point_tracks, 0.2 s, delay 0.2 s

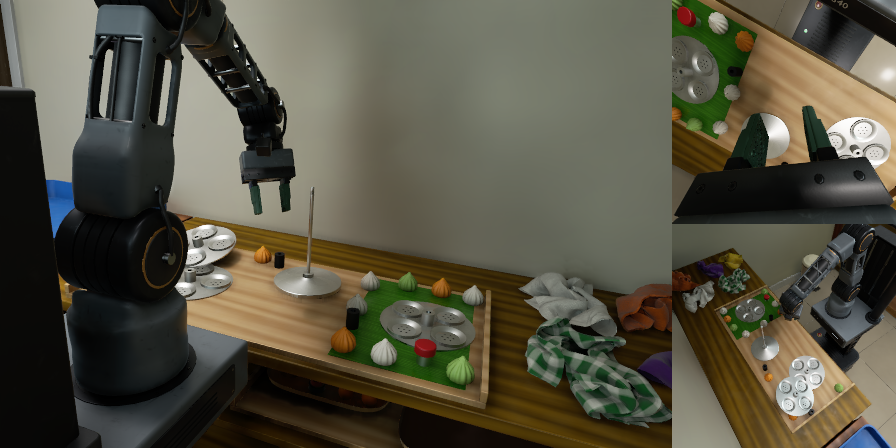R -121 -33 845, 12 99 -2, -95 11 -30, 42. Base. Camera 466, 7 -95 -30
0: (263.4, 142.8, 0.848)
1: (286.8, 204.0, 0.855)
2: (254.4, 207.2, 0.836)
base: (0.000, 0.000, 0.000)

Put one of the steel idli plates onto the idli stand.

0: (227.6, 156.2, 0.924)
1: (260.3, 206.9, 0.932)
2: (232.4, 214.4, 0.900)
